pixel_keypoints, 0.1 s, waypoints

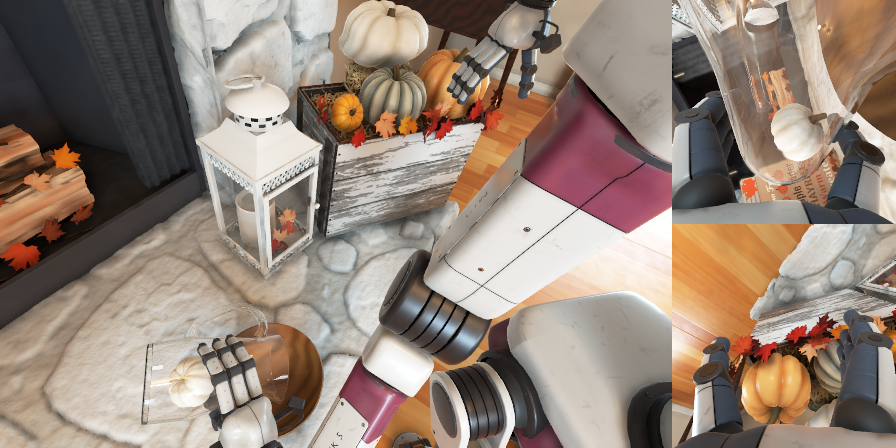R 306 -261 647, -11 67 74, -97 8 -22, 126, tips 0 -75 145, 23 74 147, 0 74 147, -23 74 147. L -198 243 535, -64 -52 56, -32 85 43, 105, tips 0 64 145, 23 -56 148, 0 -59 147, -23 -61 147. Camera 962, 11 -67 -74

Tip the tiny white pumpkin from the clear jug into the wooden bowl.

R686198500 L421816508375751491391684511t500471502i500508501m500512501r500514502
